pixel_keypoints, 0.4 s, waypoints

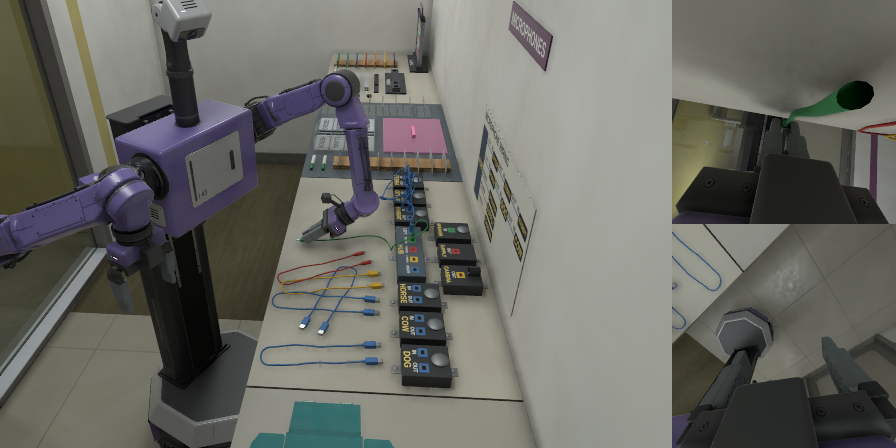R -359 127 1025, 0 84 54, -53 46 -71, 94. L -87 38 1642, -82 48 31, 0 54 -84, 11. Base. Camera 951, 0 -84 -54

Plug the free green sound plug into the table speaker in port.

R300520499 L509450469477482474476478468 B500500500
